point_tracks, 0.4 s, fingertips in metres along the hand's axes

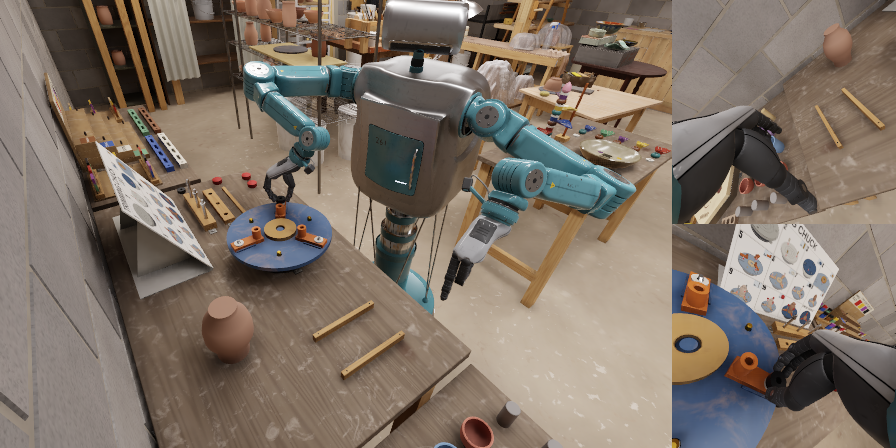R -173 -85 1058, -4 79 61, -99 -10 7, 25, tips 17 26 124, 25 64 125, 7 66 126. L 246 109 682, -3 79 62, 65 -45 61, 72, tips 15 12 123, 16 -106 124, 6 -44 74. Base. Camera 706, 3 -79 -61
0: (277.0, 161.1, 0.985)
1: (286.6, 196.6, 1.057)
2: (272.5, 195.2, 1.060)
3 thumb: (0.017, 0.026, 0.124)
4 index: (0.025, 0.064, 0.125)
5 middle: (0.007, 0.066, 0.126)
10: (474.5, 231.2, 0.608)
11: (466.8, 265.4, 0.710)
12: (446.9, 290.4, 0.654)
13 thumb: (0.015, 0.012, 0.123)
14 index: (0.016, -0.106, 0.124)
15 middle: (0.006, -0.044, 0.074)
base: (0.000, 0.000, 0.000)

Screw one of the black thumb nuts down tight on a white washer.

0: (276.9, 159.8, 0.984)
1: (287.4, 192.2, 1.070)
2: (271.2, 197.3, 1.044)
3 thumb: (0.015, 0.020, 0.124)
4 index: (0.024, 0.072, 0.125)
5 middle: (0.007, 0.072, 0.125)
10: (474.5, 230.7, 0.608)
11: (466.9, 265.0, 0.710)
12: (447.0, 289.9, 0.654)
13 thumb: (0.016, 0.011, 0.124)
14 index: (0.016, -0.105, 0.124)
15 middle: (0.006, -0.044, 0.075)
